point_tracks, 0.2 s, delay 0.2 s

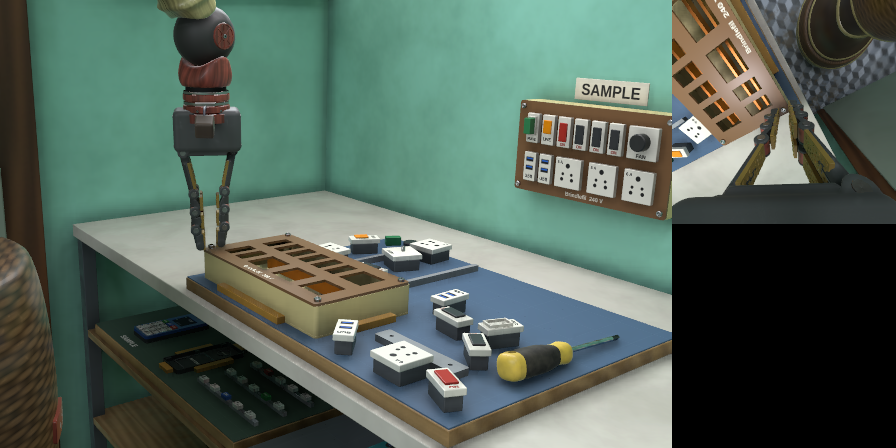R -181 13 1118, -1 97 26, -99 3 -16, 15. Camera 380, 2 -97 -25
0: (207.0, 149.7, 1.087)
1: (221.8, 231.6, 1.121)
2: (197.2, 232.5, 1.115)

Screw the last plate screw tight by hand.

0: (203.2, 150.0, 1.083)
1: (212.2, 229.8, 1.130)
2: (198.9, 235.7, 1.098)
